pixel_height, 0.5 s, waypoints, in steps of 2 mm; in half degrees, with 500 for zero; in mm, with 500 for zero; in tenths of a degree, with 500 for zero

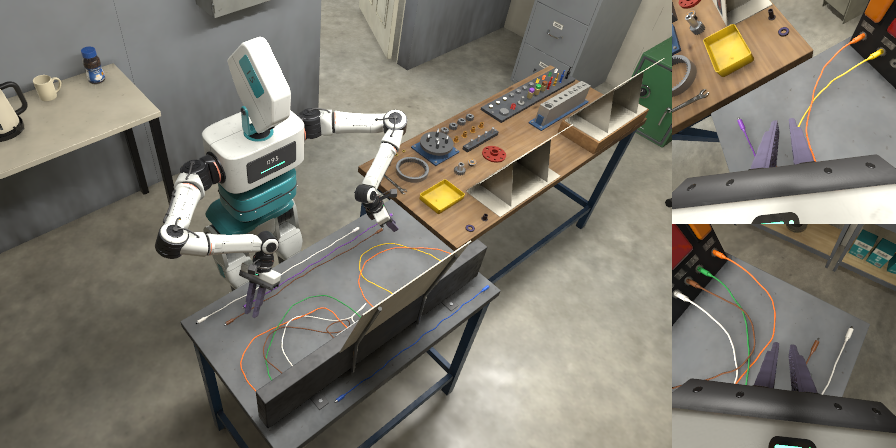R -208 1630 1085, -20 88 -43, -87 4 49, 19. L 294 1629 1494, 50 84 21, 31 5 -95, 19. Base. Camera 1716, 3 74 68, 100 -4 0

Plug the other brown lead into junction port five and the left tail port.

R229312027501543506500 L378223027492458501500
